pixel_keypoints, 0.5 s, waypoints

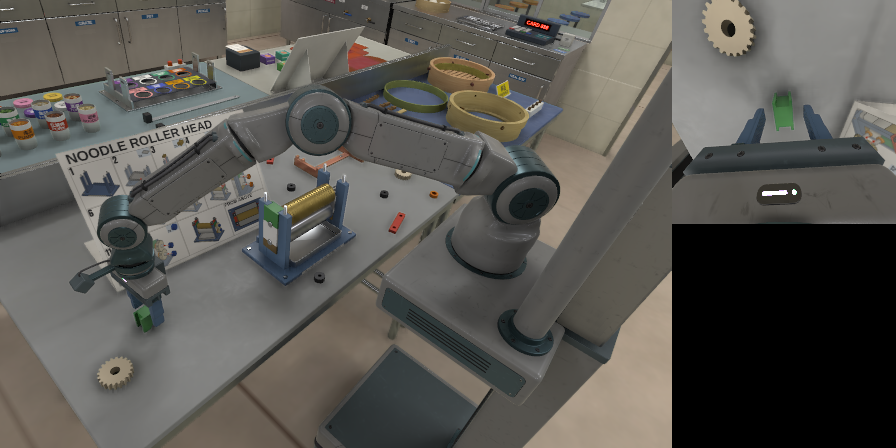R -369 169 801, -12 77 63, -80 -44 39, 55. Base. Camera 717, 12 -77 -63

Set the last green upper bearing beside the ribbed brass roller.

R300564500317635510306621490 B501500500
